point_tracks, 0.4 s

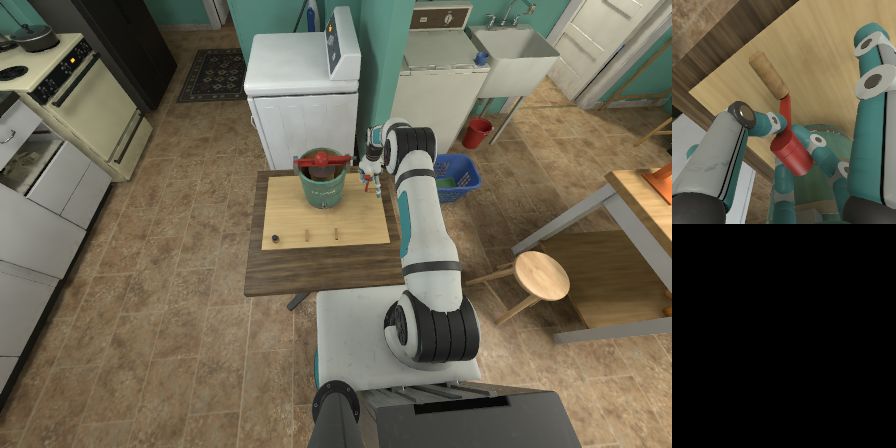R 152 -206 1132, 0 48 88, -100 8 -5, 5, tips 0 -9 142, 93 -30 144, 7 9 142, -6 9 142, -95 -31 143. Base. Camera 1039, 0 -50 -86
0: (370.9, 160.6, 1.027)
1: (370.2, 178.6, 1.132)
2: (364.8, 179.0, 1.131)
3: (0.000, -0.009, 0.142)
4: (0.093, -0.030, 0.144)
5: (0.007, 0.009, 0.142)
6: (-0.006, 0.009, 0.142)
7: (-0.095, -0.031, 0.143)
base: (0.000, 0.000, 0.000)

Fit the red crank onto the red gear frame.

0: (375.5, 140.5, 0.995)
1: (374.3, 161.7, 1.098)
2: (369.9, 162.0, 1.098)
3: (0.000, 0.006, 0.131)
4: (0.089, -0.029, 0.145)
5: (-0.001, -0.001, 0.134)
6: (0.002, -0.004, 0.133)
7: (-0.100, -0.032, 0.140)
